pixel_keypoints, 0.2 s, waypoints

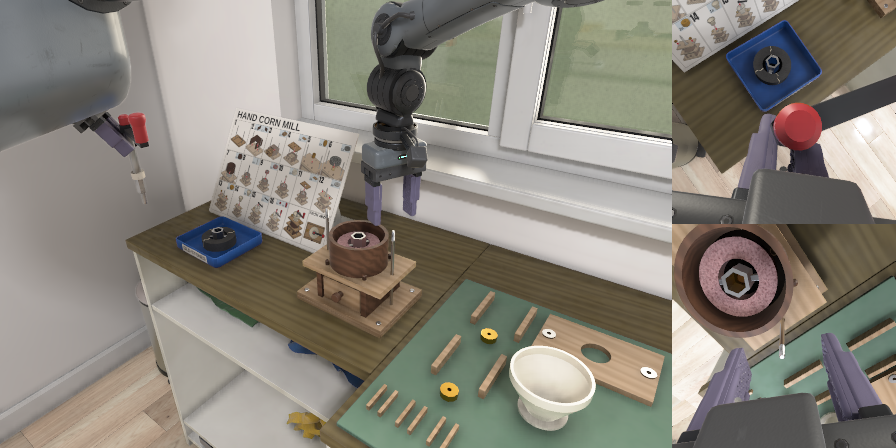R 96 -22 813, 3 87 49, 90 -24 37, 60. L -428 -158 975, 59 67 45, 12 48 -87, 15. Base. Camera 1366, -3 -87 -49

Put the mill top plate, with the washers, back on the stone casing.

R588391469563502468602484474 L243314500290385506293380493 B500500500
